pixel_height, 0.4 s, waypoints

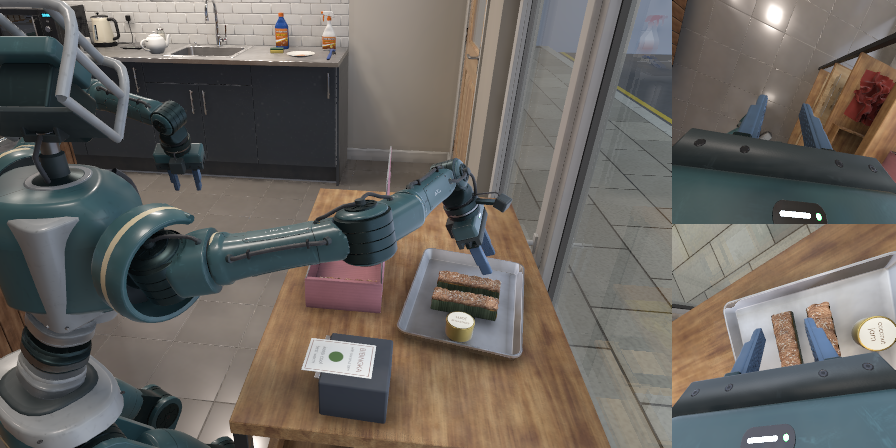R 317 556 861, 48 88 -6, -34 12 -93, 54. L -381 513 1145, -3 94 34, 100 1 4, 44. Base. Camera 662, 0 48 88, 100 0 0

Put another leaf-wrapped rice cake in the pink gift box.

R472260104494504519500 L187184149500500500500 B500500500
